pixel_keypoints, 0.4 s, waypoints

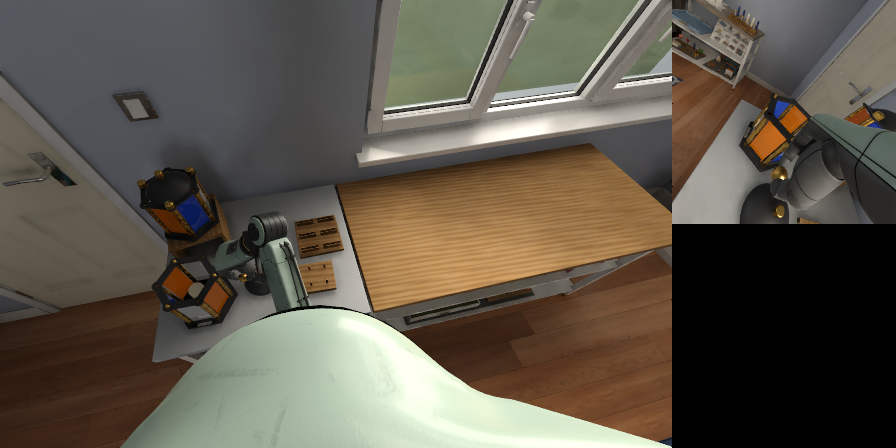R -276 153 800, 1 57 82, -100 -3 3, 10, tips 19 36 148, 21 75 150, 8 54 76, -13 51 68. Base. Camera 1667, 0 -57 -82

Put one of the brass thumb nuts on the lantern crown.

R359533461380564466373565465t501508499i501493499m500500500r500500500 B500500500
